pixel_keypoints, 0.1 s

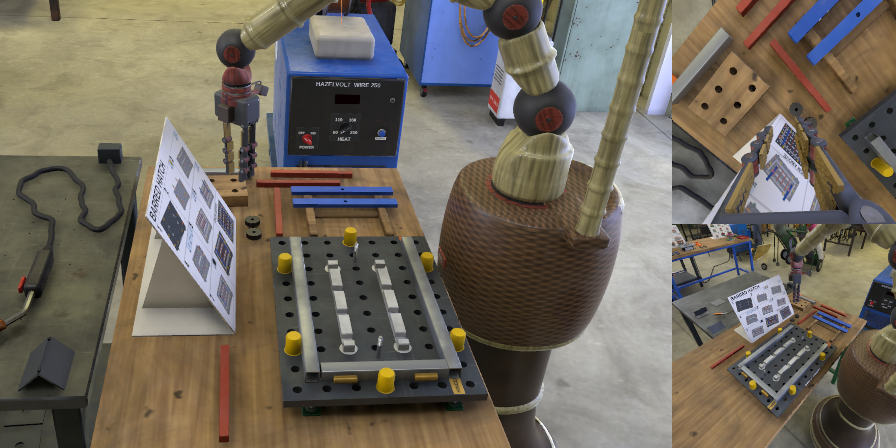R -223 -129 1693, -5 85 52, 83 32 -45, 36. Base. Camera 933, 7 -85 -52

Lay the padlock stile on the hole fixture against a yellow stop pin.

R393330520386395521401408518 B500500500
